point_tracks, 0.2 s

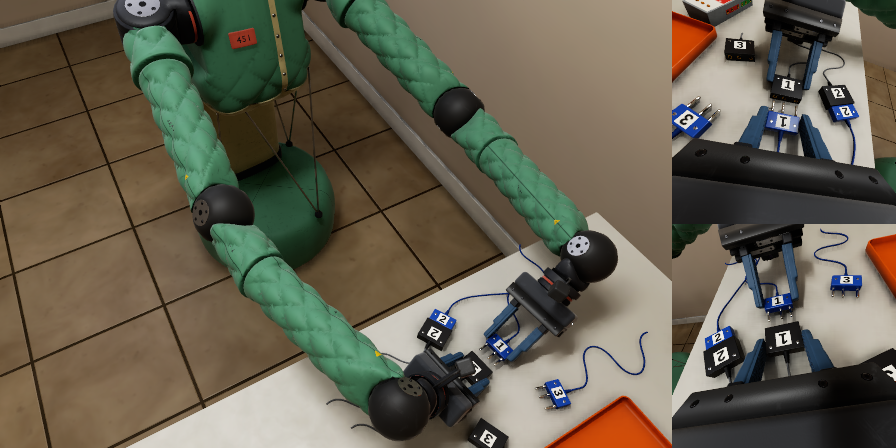R 228 253 938, 66 -5 75, 60 63 -49, 49. L 292 209 961, -65 74 17, -59 -63 49, 44. Camera 915, -1 -62 -79
0: (430.7, 390.1, 0.848)
1: (453.6, 355.6, 0.955)
2: (482.9, 386.4, 0.921)
10: (550.4, 293.1, 0.940)
11: (488.0, 329.1, 0.977)
12: (515.2, 356.1, 0.945)

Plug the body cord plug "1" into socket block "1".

0: (431.4, 389.9, 0.849)
1: (456.2, 357.6, 0.953)
2: (481.2, 384.0, 0.924)
10: (548.5, 295.7, 0.941)
11: (488.5, 333.9, 0.975)
12: (511.5, 356.7, 0.949)
